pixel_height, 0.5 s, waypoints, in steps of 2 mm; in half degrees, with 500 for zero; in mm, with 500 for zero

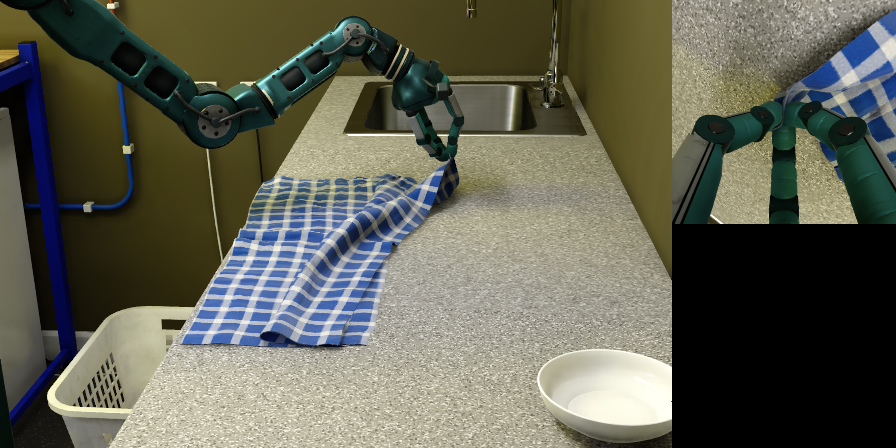R 170 442 1566, 37 93 5, -92 36 15, 0, tips 0 -9 154, 6 4 154, -7 4 155. Camera 1432, -1 34 94, 100 3 0

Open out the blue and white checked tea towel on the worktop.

R443178469500500500506t500517491i482489488m519490488
